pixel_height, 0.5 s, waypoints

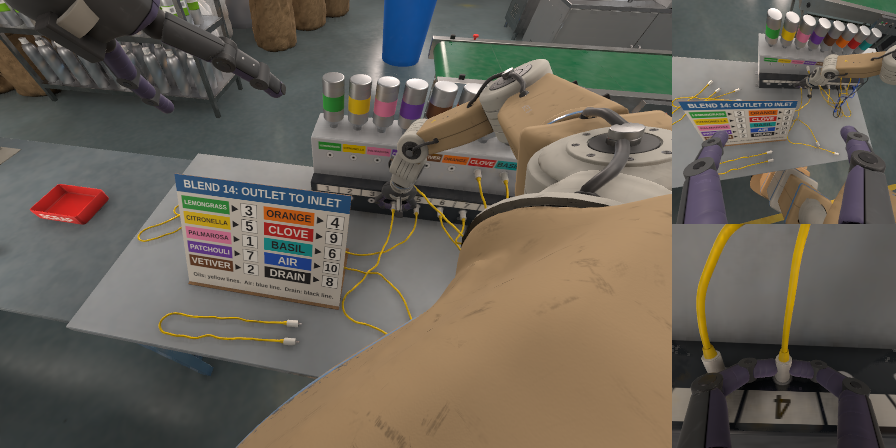R 179 652 568, 4 96 27, -99 -1 16, 9, tips 0 -14 128, 0 12 129. L -133 148 290, 33 81 48, 94 -25 -22, 126, tips 0 75 146, 0 -74 147. Base. Head -45 52. Camera 703, 0 79 61, 100 0 0

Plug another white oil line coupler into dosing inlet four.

R392207051501501500491t500517489i500474481 L212094554 B500500500
